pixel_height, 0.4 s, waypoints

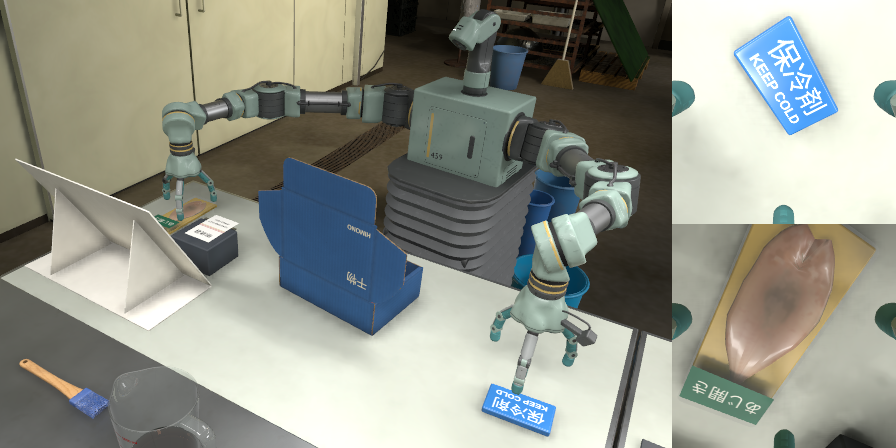R -381 752 1423, 0 100 0, 86 0 -51, 133, tips 0 -75 146, 65 37 147, -64 37 147. L 360 691 766, 0 100 0, -46 0 -89, 130, tips 0 73 146, 63 -36 146, -63 -37 146. Base. Camera 803, 2 49 87, 100 -4 0

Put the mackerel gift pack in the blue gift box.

R187212018500500500501t500500500i500500500m500500500 L526358112500500500501i501500500m499500500 B500500500
